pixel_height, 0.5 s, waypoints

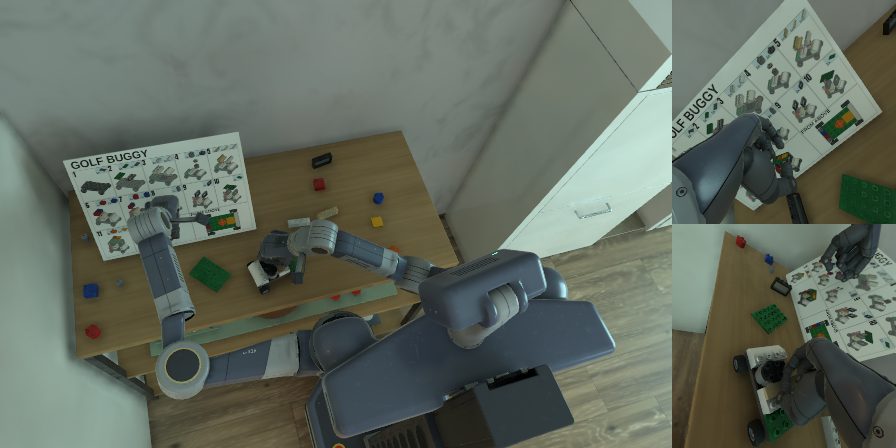R -63 1218 522, -2 100 1, -96 -2 27, 0, tips 16 41 104, 20 51 106, 6 45 63, -10 43 57, -22 41 51. L -309 1115 576, 0 100 0, 17 0 -99, 11, tips 17 -29 107, 18 -65 108, 6 -43 74, -10 -40 66, -22 -39 59. Base. Camera 1268, 8 88 47, 100 -9 0

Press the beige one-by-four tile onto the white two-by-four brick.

R274262051499500497500t503511496i502490495m500500499r500500500l500500500 L175223151500500500501t500500500i500500500m500500500r500500499l501500499 B500500500
